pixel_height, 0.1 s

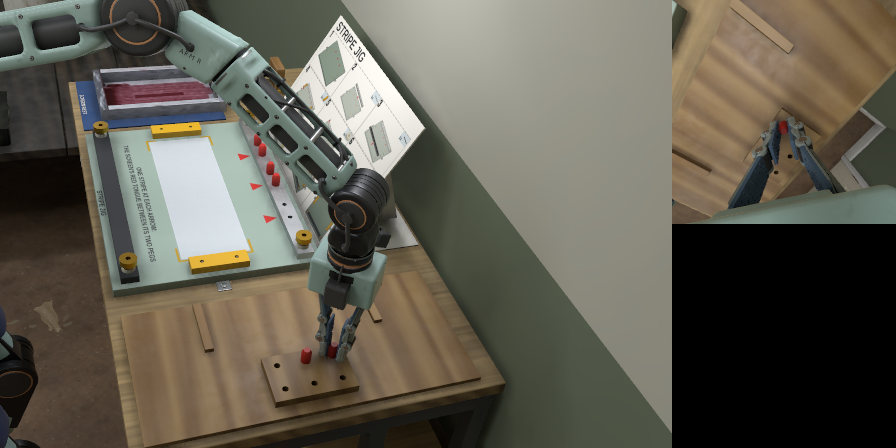R 103 898 810, 0 100 0, 94 0 -34, 14. Base. Camera 943, 7 63 77, 99 -12 0

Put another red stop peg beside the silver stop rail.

R334341052500500500486
